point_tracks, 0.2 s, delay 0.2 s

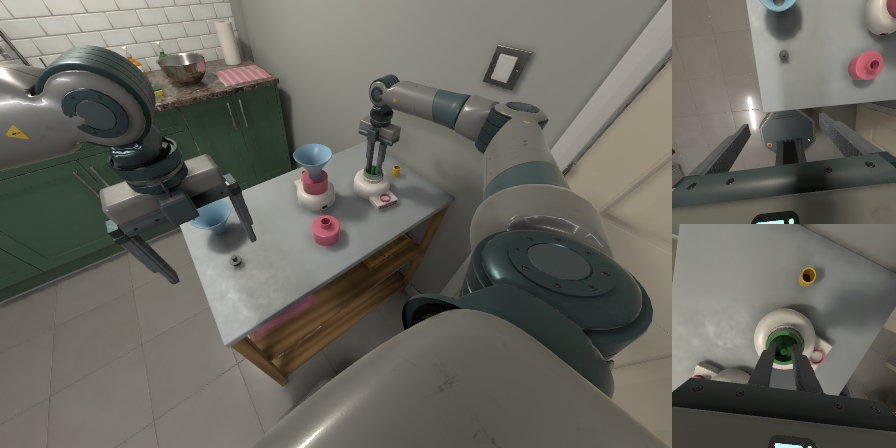R 139 -208 862, 0 66 75, 76 49 -43, 30. L -217 52 416, 0 66 75, 79 -47 41, 128. Base. Camera 617, 0 -66 -76
0: (377.2, 135.7, 0.771)
1: (367.2, 163.8, 0.872)
2: (378.4, 169.1, 0.851)
10: (178.5, 203.3, 0.325)
11: (251.4, 232.0, 0.446)
12: (167.5, 275.4, 0.385)
base: (0.000, 0.000, 0.000)

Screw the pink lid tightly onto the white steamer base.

0: (378.0, 131.1, 0.754)
1: (367.6, 160.3, 0.855)
2: (379.1, 165.6, 0.834)
10: (178.5, 203.3, 0.325)
11: (251.4, 232.0, 0.446)
12: (167.4, 275.4, 0.385)
